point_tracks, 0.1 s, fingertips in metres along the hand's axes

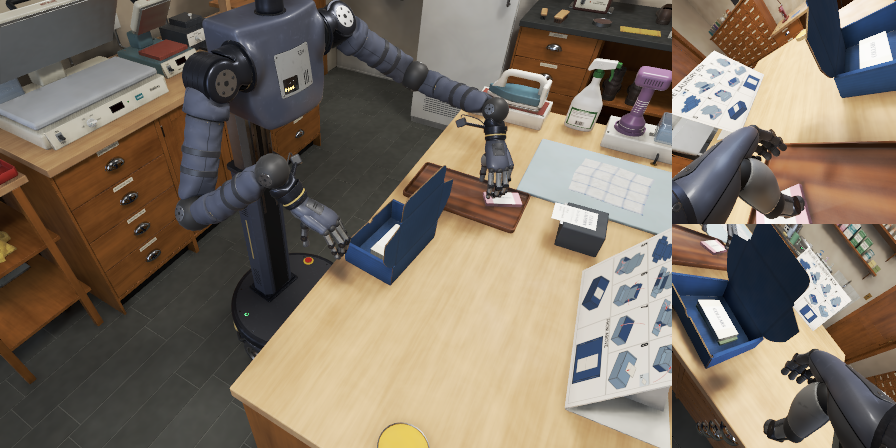R -30 50 1050, 0 79 61, 97 15 -19, 67, tips 15 6 125, 21 88 125, 4 89 125, -12 89 122, -28 91 109. L 453 -114 1346, 0 75 66, -5 -66 75, 68, tips 15 -5 124, 21 -89 125, 4 -88 126, -13 -89 122, -27 -87 110. Base. Camera 1799, -1 -74 -68
0: (321.7, 202.3, 0.976)
1: (304.6, 241.1, 1.058)
2: (340.5, 247.1, 1.041)
3 thumb: (0.015, 0.006, 0.125)
4 index: (0.021, 0.088, 0.125)
5 middle: (0.004, 0.089, 0.125)
6 ring: (-0.012, 0.089, 0.122)
7 little: (-0.028, 0.091, 0.109)
10: (494.6, 150.9, 1.266)
11: (481.1, 176.5, 1.378)
12: (489.9, 194.0, 1.313)
13 thumb: (0.015, -0.005, 0.124)
14 index: (0.021, -0.089, 0.125)
15 middle: (0.004, -0.088, 0.126)
16 ring: (-0.013, -0.089, 0.122)
17 little: (-0.027, -0.087, 0.110)
base: (0.000, 0.000, 0.000)

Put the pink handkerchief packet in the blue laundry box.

0: (321.7, 202.2, 0.976)
1: (304.6, 241.1, 1.058)
2: (340.5, 247.0, 1.042)
5 middle: (0.004, 0.088, 0.125)
6 ring: (-0.012, 0.090, 0.122)
7 little: (-0.027, 0.090, 0.109)
10: (507.3, 153.7, 1.285)
11: (494.4, 178.5, 1.398)
12: (501.0, 195.9, 1.332)
14 index: (0.021, -0.088, 0.125)
16 ring: (-0.012, -0.088, 0.122)
17 little: (-0.028, -0.090, 0.109)
